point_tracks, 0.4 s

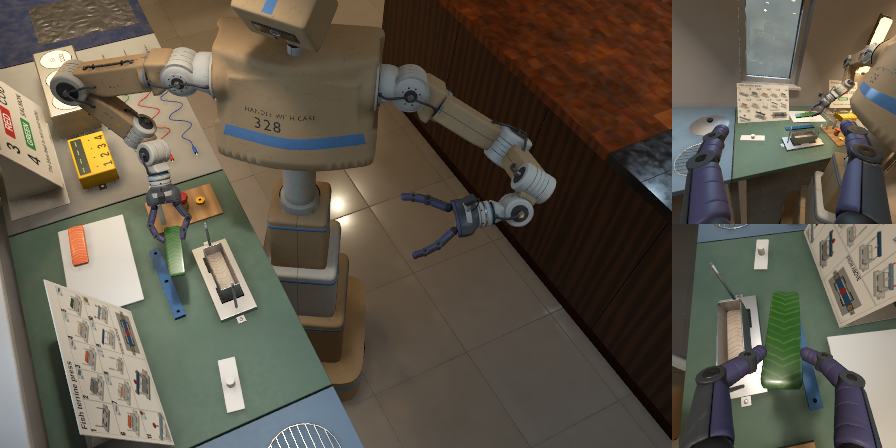R -455 35 1692, 15 96 23, -97 18 -15, 37, tips 0 -28 146, 0 26 146. L 174 2 1387, -99 15 2, -12 -88 46, 126, tips 0 75 146, 0 -74 147. Base. Camera 1528, 3 -62 -78
0: (162.0, 193.4, 1.665)
1: (181.5, 233.5, 1.697)
2: (160.8, 237.4, 1.688)
3: (0.000, -0.028, 0.146)
4: (0.000, 0.026, 0.146)
10: (463.8, 216.2, 1.384)
11: (405.8, 196.4, 1.420)
12: (417.4, 253.1, 1.354)
13: (0.000, 0.075, 0.146)
14: (0.000, -0.074, 0.147)
base: (0.000, 0.000, 0.000)

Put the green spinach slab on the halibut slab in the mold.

0: (190.9, 198.1, 1.669)
1: (213.1, 235.1, 1.709)
2: (198.7, 240.7, 1.697)
3: (0.000, -0.010, 0.140)
4: (0.000, -0.001, 0.136)
10: (463.8, 216.2, 1.384)
11: (405.8, 196.4, 1.420)
12: (417.3, 253.1, 1.354)
